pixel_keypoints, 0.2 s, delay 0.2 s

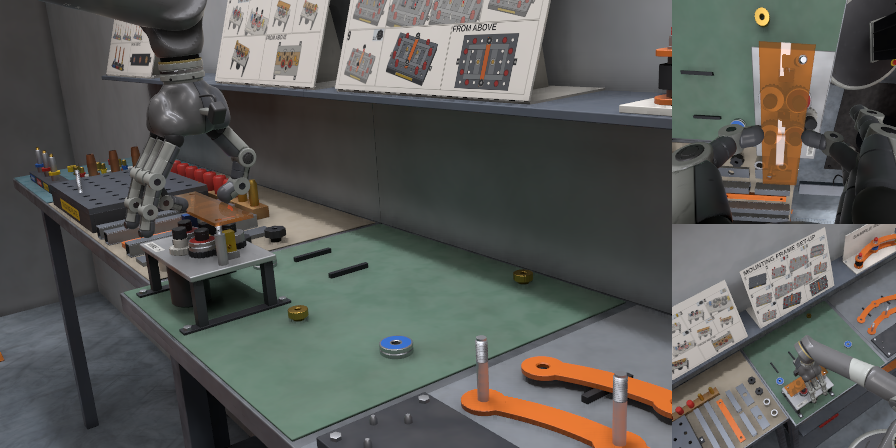R -191 -28 1061, 10 95 29, -84 24 -49, 46, tips 0 -37 160, 30 95 176, 0 32 160, -30 96 176. Base. Camera 388, -9 -96 -27

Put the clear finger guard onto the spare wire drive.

R355361504384479500351491507t500518491i500500500m500474487r500500500 B500500500
